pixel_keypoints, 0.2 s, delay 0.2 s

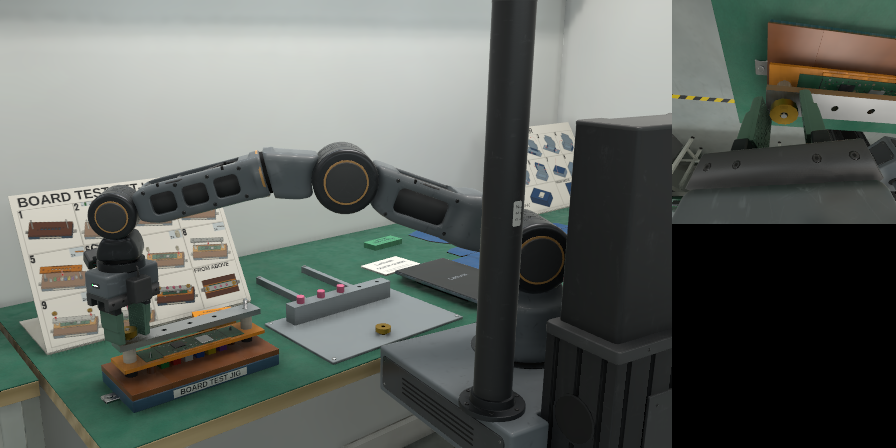R -323 164 1048, 0 97 25, 58 -21 79, 36. Base. Camera 1322, -1 -97 -25

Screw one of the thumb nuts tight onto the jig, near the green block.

R287546501292667497292646504 B500500500
